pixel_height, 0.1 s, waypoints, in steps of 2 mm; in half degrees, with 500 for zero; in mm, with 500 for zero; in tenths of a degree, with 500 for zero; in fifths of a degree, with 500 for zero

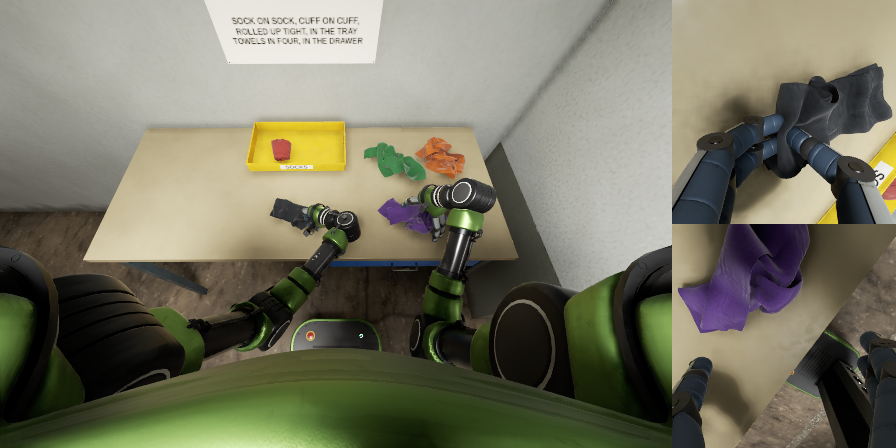R 274 701 370, 0 100 0, 61 0 -79, 126, tips 0 -75 145, 12 74 147, -12 74 146. L -103 826 434, -40 86 30, -68 -50 53, 1, tips 0 10 147, 12 -8 148, -12 -8 148. Base. Head 0 63. Camera 1674, 0 89 45, 100 0 0

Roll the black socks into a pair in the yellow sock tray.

R419219487500500500500t500500500i500500500m500500500 L308220424500500499499t500473484i500521489m500521489 B501500500 E500500
